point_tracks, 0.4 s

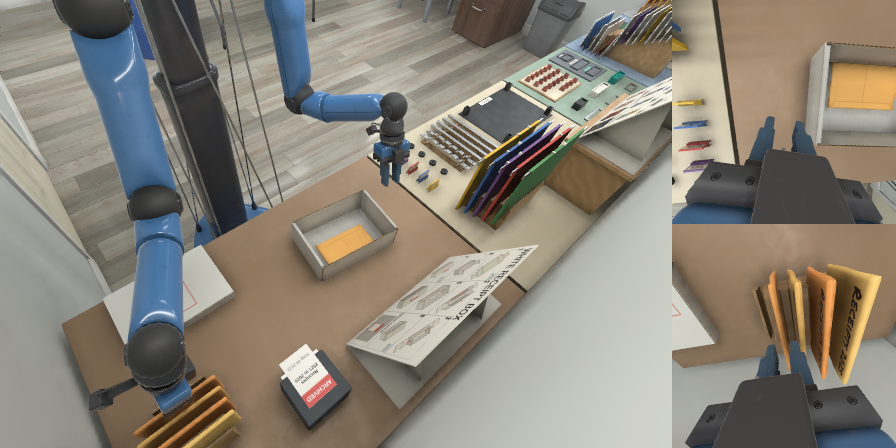R -308 329 663, -23 67 71, 64 65 -41, 20. L 165 -135 1077, 6 78 62, -90 31 -30, 28. Base. Camera 914, 7 -58 -81
0: (163.1, 375.2, 0.578)
1: (165.7, 389.7, 0.671)
2: (175.4, 407.7, 0.655)
10: (390.8, 142.1, 1.003)
11: (382.6, 180.7, 1.069)
12: (396.0, 176.5, 1.084)
base: (0.000, 0.000, 0.000)

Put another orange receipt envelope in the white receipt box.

0: (169.2, 379.6, 0.600)
1: (170.9, 393.0, 0.693)
2: (180.3, 410.5, 0.677)
10: (390.7, 142.1, 1.002)
11: (382.5, 180.8, 1.069)
12: (396.0, 176.6, 1.084)
